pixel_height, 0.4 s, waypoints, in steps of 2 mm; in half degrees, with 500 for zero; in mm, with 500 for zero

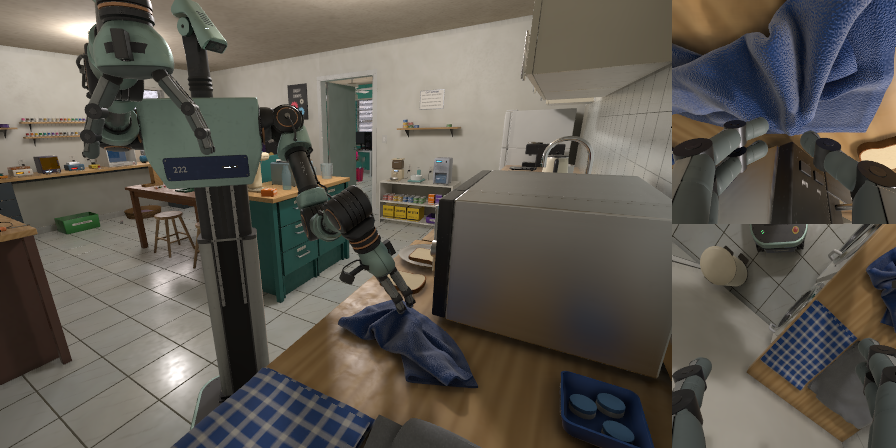R -257 18 465, 0 100 0, 98 0 21, 126, tips 0 -75 146, 12 74 147, -12 74 147. L 124 358 622, 45 89 9, -29 5 96, 28, tips 0 23 145, 12 -22 147, -12 -22 147. Camera 1347, -1 29 96, 100 3 0

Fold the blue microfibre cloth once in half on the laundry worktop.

R150144665 L387293500488518517518t500509500i500490500m500491500
